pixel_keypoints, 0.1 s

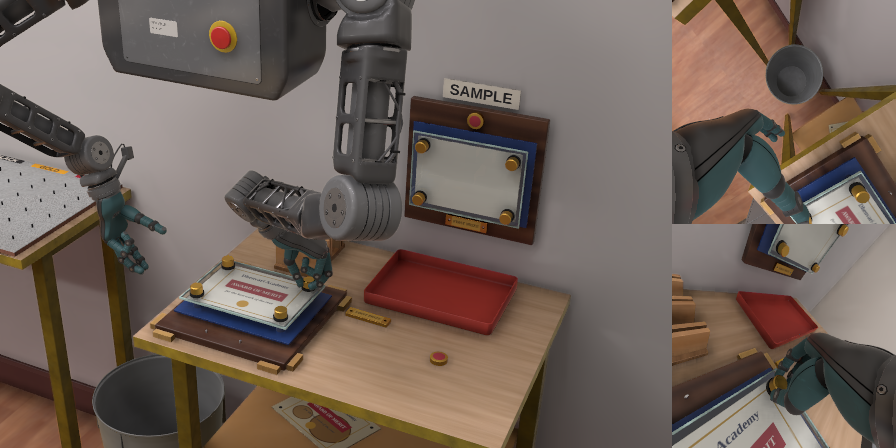R -55 113 1799, -1 89 46, 100 -1 5, 11, tips 20 33 123, 26 64 125, 5 54 122, -10 43 56. L -374 50 1863, 78 62 -8, 47 -66 -59, 96, tips 15 12 123, 24 -106 124, 6 -106 125, -10 -41 66. Base. Camera 1025, 1 -88 -47

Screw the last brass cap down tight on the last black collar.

R472502501466582501477583501t502512496i498492498m500499499r500500500 L271479501325506501306561501t500500500i500500501m500500500r500500500 B500500500
